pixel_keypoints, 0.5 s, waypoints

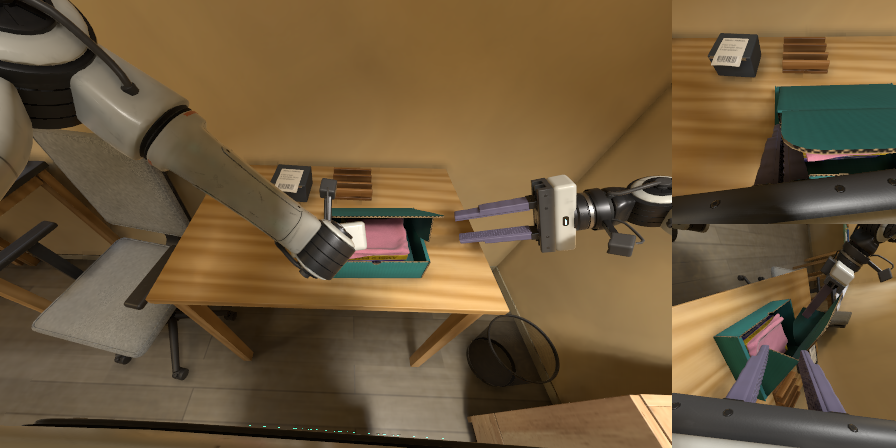R 263 6 494, -85 16 50, -38 -84 -39, 45. L -14 18 564, 0 -6 100, 99 -12 -1, 2. Base. Head 3 49. Camera 574, 0 -66 -75

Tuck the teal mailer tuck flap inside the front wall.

R687491579623517453626469478 L492518502499509501488512501 B500500500
